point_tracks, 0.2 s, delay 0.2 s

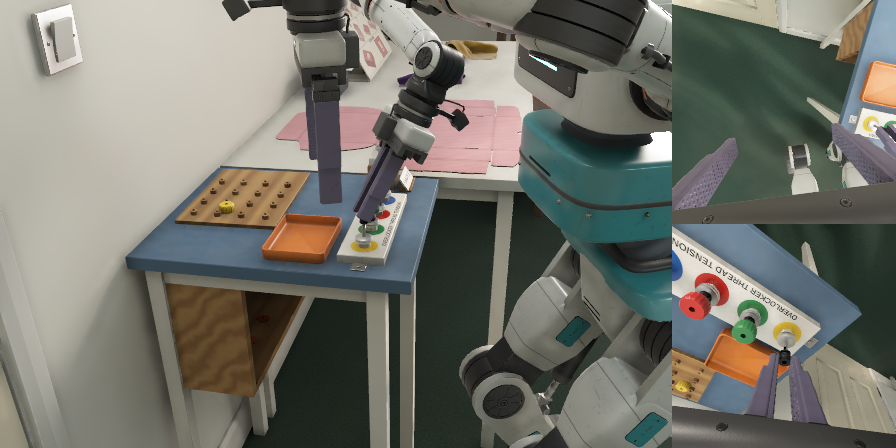R 46 -24 1110, -43 85 31, 23 43 -87, 15. L -14 -66 810, 4 89 45, -12 -44 89, 128. Base. Camera 561, -4 -89 -45
0: (396.4, 144.1, 1.073)
1: (360.3, 204.3, 1.125)
2: (365.8, 213.1, 1.095)
10: (317.7, 68.8, 0.756)
11: (317.2, 147.3, 0.876)
12: (330.2, 193.1, 0.744)
base: (0.000, 0.000, 0.000)

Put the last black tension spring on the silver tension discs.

0: (396.3, 155.9, 1.082)
1: (360.7, 215.6, 1.133)
2: (365.8, 223.8, 1.105)
